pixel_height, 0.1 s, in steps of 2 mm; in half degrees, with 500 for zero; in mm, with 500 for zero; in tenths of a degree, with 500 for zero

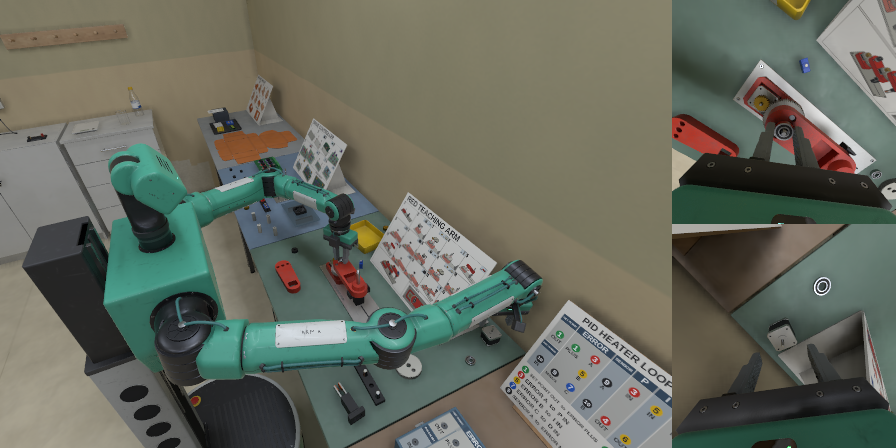R 415 826 660, -1 98 19, -100 0 -2, 67. L -17 810 936, -1 100 -1, 81 0 -59, 27. Base. Camera 1713, -3 58 81, 100 4 0

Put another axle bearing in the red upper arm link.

R494320444 L340258448500500500474 B500500500
